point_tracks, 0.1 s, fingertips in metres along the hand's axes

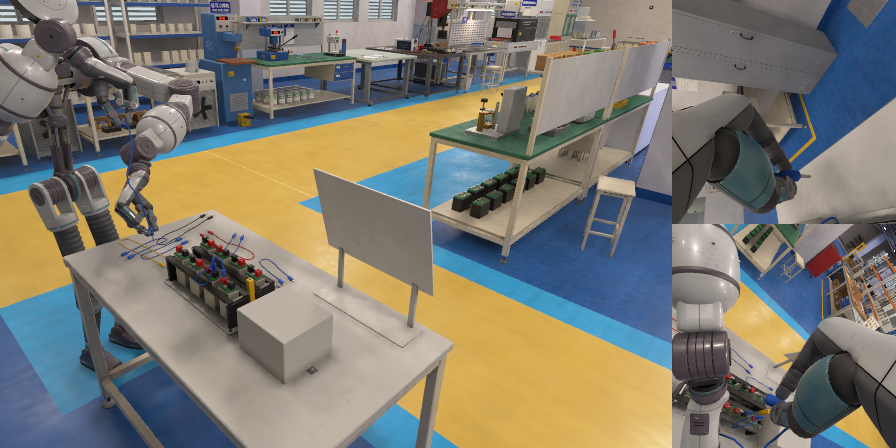R -596 -292 1303, 15 97 20, 80 -24 55, 0, tips 21 42 153, 24 69 155, 9 56 79. L -560 13 1396, 57 82 8, 47 -40 79, 0, tips 21 -44 153, 24 -71 155, 9 -56 78. Base. Camera 920, 3 -90 -44
0: (111.9, 74.4, 1.279)
1: (118.6, 119.1, 1.298)
2: (126.1, 118.3, 1.309)
3 thumb: (0.021, 0.042, 0.153)
4 index: (0.024, 0.069, 0.155)
5 middle: (0.009, 0.056, 0.079)
10: (124.2, 194.4, 1.386)
11: (151.0, 225.9, 1.404)
12: (145.8, 228.7, 1.389)
13 thumb: (0.021, -0.044, 0.153)
14 index: (0.024, -0.071, 0.155)
15 middle: (0.009, -0.056, 0.078)
base: (0.000, 0.000, 0.000)

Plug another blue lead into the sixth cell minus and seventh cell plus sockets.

0: (107.9, 80.6, 1.268)
1: (116.6, 125.3, 1.287)
2: (124.1, 124.2, 1.300)
3 thumb: (0.024, 0.057, 0.150)
4 index: (0.026, 0.055, 0.151)
10: (125.7, 188.1, 1.397)
11: (151.8, 219.8, 1.413)
12: (146.5, 222.4, 1.397)
13 thumb: (0.023, -0.056, 0.149)
14 index: (0.026, -0.060, 0.151)
